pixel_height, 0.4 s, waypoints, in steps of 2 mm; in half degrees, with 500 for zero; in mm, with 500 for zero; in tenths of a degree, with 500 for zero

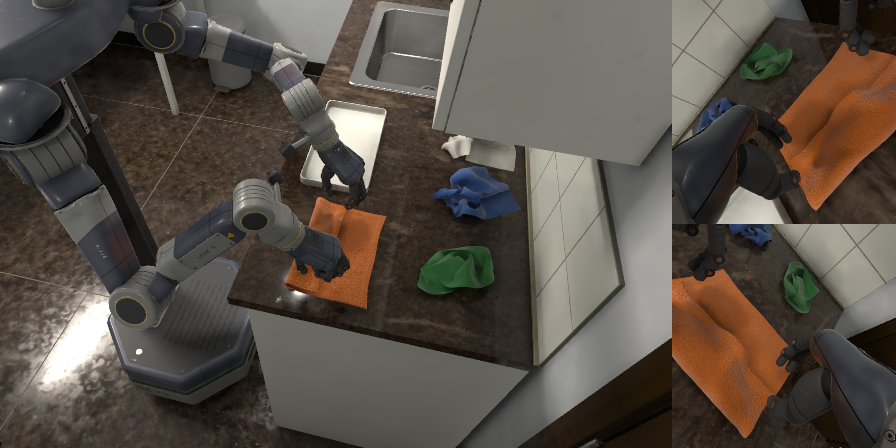R -8 787 504, -4 100 -1, 100 4 4, 40, tips 15 20 124, 24 75 125, 6 75 125, -10 40 66, -22 39 60. L 35 786 696, -6 100 3, -87 -6 49, 37, tips 14 -21 124, 23 -73 125, 6 -73 125, -10 -40 66, -22 -39 60. Base. Camera 1761, 3 79 62, 100 -3 0

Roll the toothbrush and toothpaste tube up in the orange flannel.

R309261501501505479510t500495500i500504500m500504500r500500500l500500500 L339179501497497494508t500505500i500497500m500497500r500500500l501500500 B500500500
